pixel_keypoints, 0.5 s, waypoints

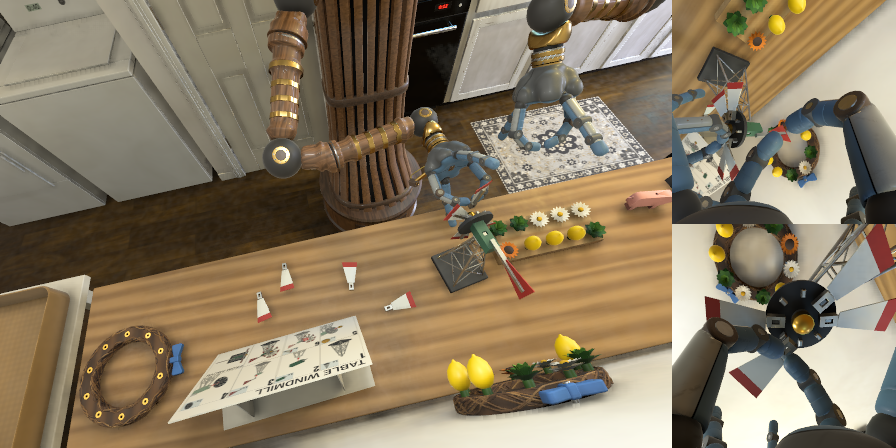R 338 -53 768, 31 85 -43, 95 -29 11, 7, tips 0 -13 163, 138 0 162, 0 14 163, -140 0 162. L 485 -177 728, 19 91 38, 97 -23 6, 13, tips 0 16 163, 146 0 157, 0 -16 163, -146 0 158. Base. Camera 1754, -9 -46 -88

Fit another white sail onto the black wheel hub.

R612414496631471497638467496t500504497i500500500m500493496 L707306500708385499698388500t500499500m500500500r501500501 B500500500
